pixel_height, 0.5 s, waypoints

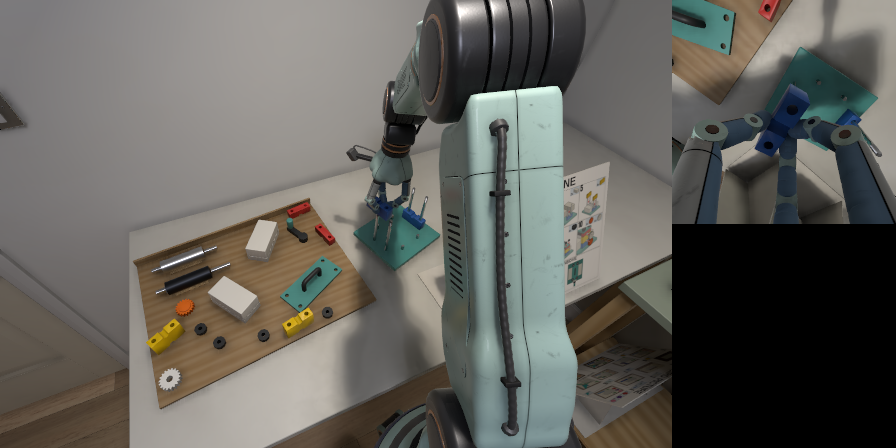R 113 555 563, -6 100 -5, 77 8 63, 14, tips 0 -22 147, 8 9 143, -6 9 143. Base. Head -39 48. Camera 722, 0 74 67, 100 0 0

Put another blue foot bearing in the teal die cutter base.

R384204161500500499486t500515493i498490497m502489497 B500500500 E501500
